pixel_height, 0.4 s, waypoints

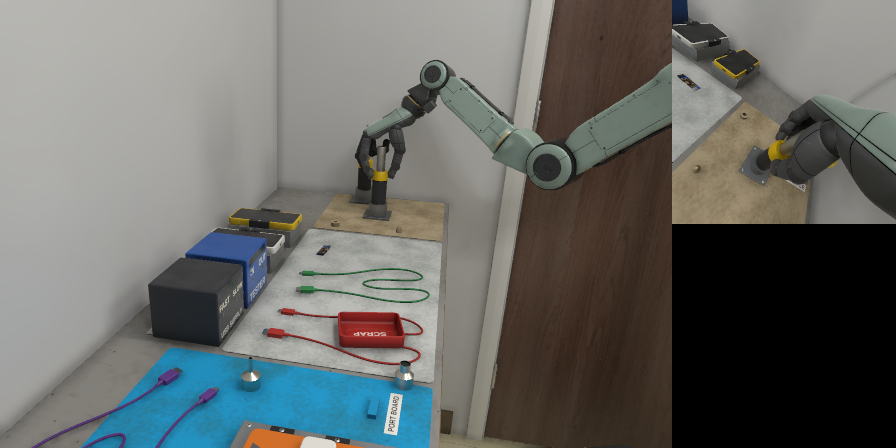R 123 342 1315, 1 100 -2, -98 2 19, 32, tips 19 29 149, 31 80 150, 8 81 150, -13 48 74. Camera 461, 1 35 94, 100 -4 0

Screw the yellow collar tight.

R379170118500576500485t502512497i499494498m500495498r500501496
